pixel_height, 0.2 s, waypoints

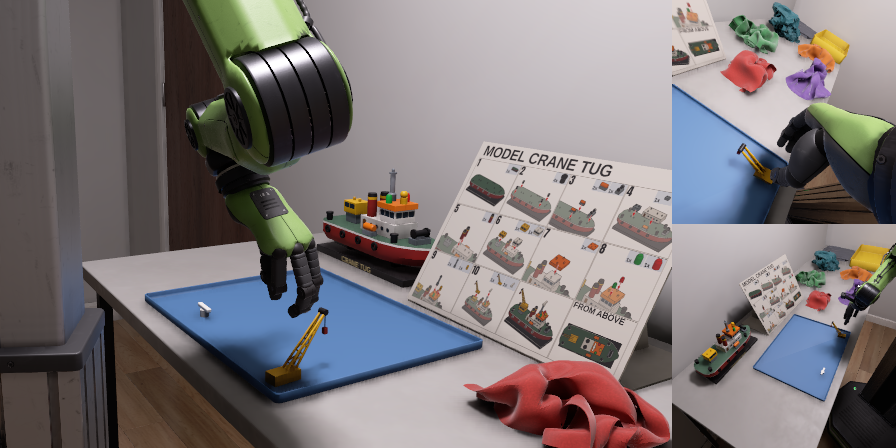R -52 282 857, 3 98 17, 65 11 -75, 32, tips 15 23 125, 23 70 125, 6 71 125, -10 40 66. Base. Camera 397, 1 22 98, 100 -2 0

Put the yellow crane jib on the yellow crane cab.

R286296114500500500499t500500500i500500500m500500500r500500500 B479499534
